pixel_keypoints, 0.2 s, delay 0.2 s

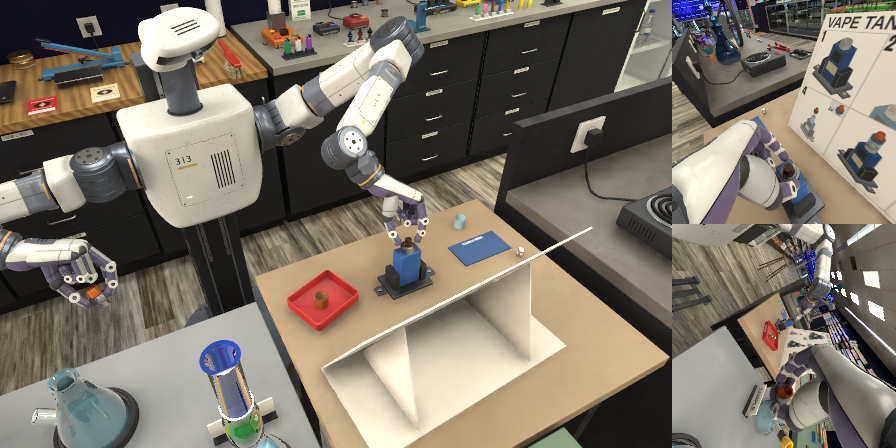R -405 119 771, 44 84 32, 81 -53 25, 23, tips 15 27 124, 23 65 124, 6 66 125, -10 43 56, -22 42 51. L 145 28 922, 13 97 23, -98 16 -12, 14, tips 15 -26 124, 16 -67 125, 6 -43 73, -10 -41 65, -22 -39 59. Base. Camera 743, -4 -77 -64

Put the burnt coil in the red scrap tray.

R216516500253610502269596497t500510498i500496499m500494498r500500500l500500500 L565433500565521500575518499t499490501i500509500m500500501r500500501l500500500
